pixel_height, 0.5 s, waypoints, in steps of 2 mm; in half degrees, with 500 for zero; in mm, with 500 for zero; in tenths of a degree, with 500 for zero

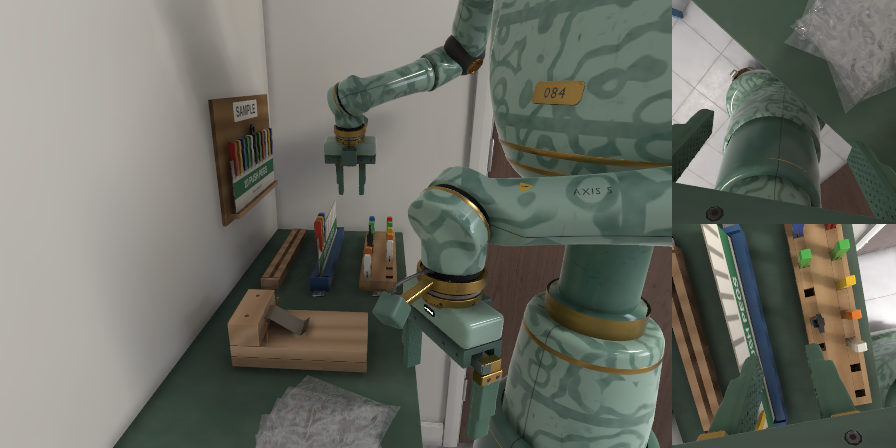R 32 233 911, 3 97 24, 99 0 -12, 36. L 115 331 373, 0 100 0, -39 0 92, 110. Base. Camera 1245, -1 33 94, 100 2 0

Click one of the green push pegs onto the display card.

R386195485500500500500 L440386457 B500500500
